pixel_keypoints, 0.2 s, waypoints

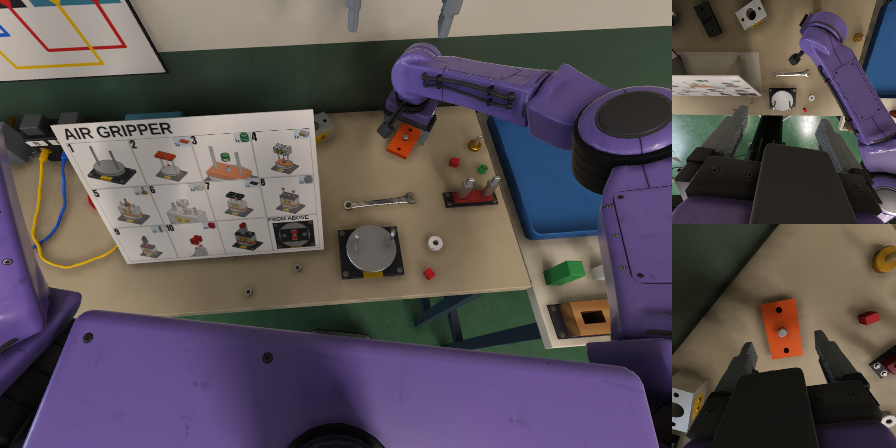R 168 -221 778, 12 22 97, 87 45 -21, 80. L 73 -239 380, 0 41 91, 99 9 -4, 94. Base. Head 6 66. Camera 680, 0 -41 -91

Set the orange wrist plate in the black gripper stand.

R573317505550347504588372505 L588079498 B500500500
